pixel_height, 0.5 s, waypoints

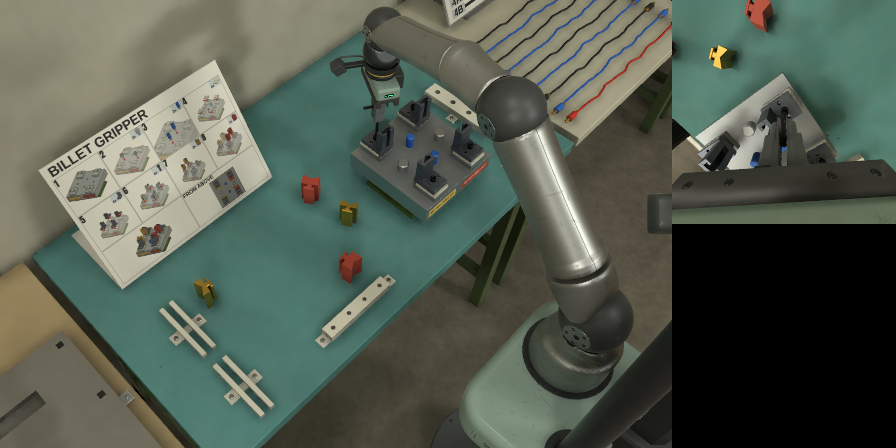R 88 1053 1003, 0 100 0, -26 0 97, 6. Base. Camera 1251, 0 82 57, 100 0 0

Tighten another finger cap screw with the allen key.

R376114195500403501495 B500500500
